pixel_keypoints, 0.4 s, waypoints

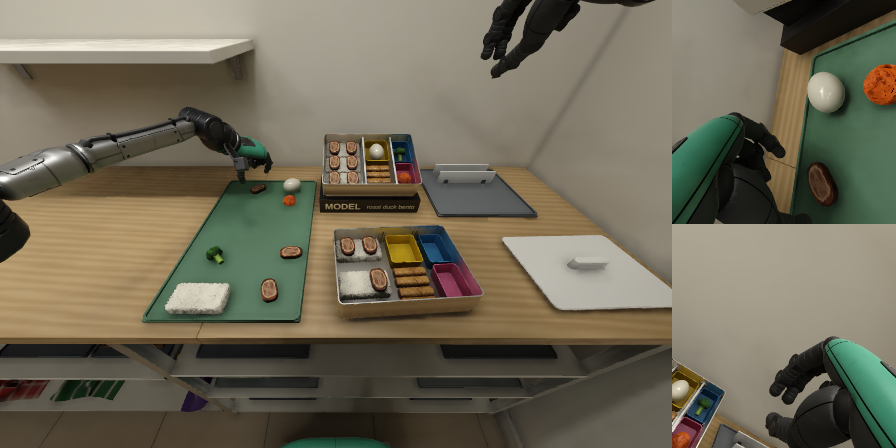R 218 -223 304, 0 22 98, 0 -98 22, 14, tips 15 32 124, 24 62 126, 7 62 125, -10 40 66, -21 40 59. L -236 -143 659, -28 48 83, -69 50 -52, 41, tips 15 -9 125, 15 -85 125, 6 -43 74, -10 -40 66, -22 -39 60. Base. Head 0 34. Camera 401, 0 -74 -67

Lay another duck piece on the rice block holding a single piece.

R761097498662269497658234500t500499500i500500500m500499501r500500500l500500500 L422401550414448547430438538t500500500i500500500m500500500r500500499l500500499 B500500500 E500500
